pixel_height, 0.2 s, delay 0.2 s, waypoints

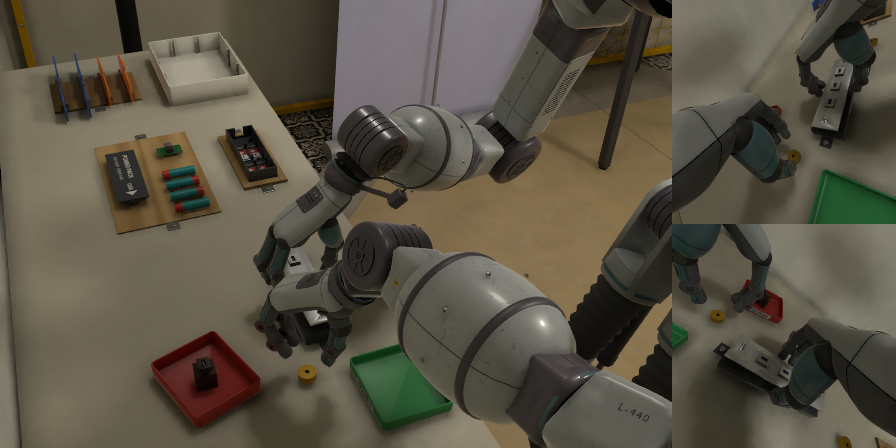R -48 809 933, -3 100 4, -93 -2 -37, 54, tips 22 21 153, 34 95 155, 9 95 155. L -34 793 758, 0 100 0, 92 0 -39, 40, tips 22 -28 153, 34 -88 154, 10 -88 154. Camera 858, 0 60 80, 100 -1 0

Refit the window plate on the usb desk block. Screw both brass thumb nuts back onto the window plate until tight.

R302271056499500500503t500498500i500502500m500502500 L307347065500500500499t500500500i500501500m500500500
